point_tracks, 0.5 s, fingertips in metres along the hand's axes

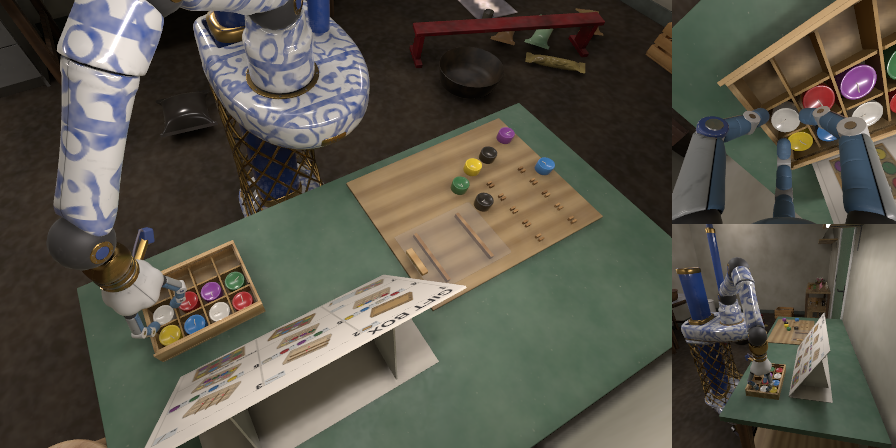R -324 156 706, 0 54 84, 85 44 -28, 40, tips 0 -28 146, 24 14 146, -24 14 146. Base. Camera 1511, 0 -52 -85
0: (127.8, 281.8, 0.605)
1: (145.4, 300.6, 0.714)
2: (169.3, 317.2, 0.698)
3 thumb: (0.000, -0.028, 0.146)
4 index: (0.024, 0.014, 0.146)
5 middle: (-0.024, 0.014, 0.146)
base: (0.000, 0.000, 0.000)

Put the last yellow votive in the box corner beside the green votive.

0: (162.1, 254.2, 0.596)
1: (175.2, 276.2, 0.707)
2: (199.5, 295.7, 0.687)
3 thumb: (0.000, -0.030, 0.146)
4 index: (0.026, 0.015, 0.146)
5 middle: (-0.026, 0.015, 0.146)
